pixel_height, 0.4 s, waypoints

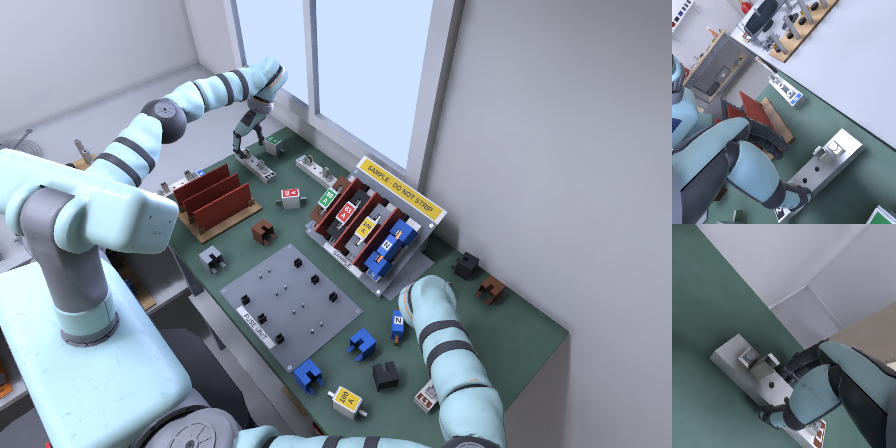R 207 786 307, -8 99 8, 69 11 -72, 31, tips 13 16 104, 18 59 106, 4 59 105. L -229 730 906, 8 99 7, 73 -11 67, 47, tips 13 -9 105, 18 -69 105, 4 -69 105. Base. Camera 803, 0 76 66, 100 0 0

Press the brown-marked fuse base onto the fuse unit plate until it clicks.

R448374020500500500481t502527492i499484495m500493497 L251147073500500500499t500499499i500500500m500500500 B500500500
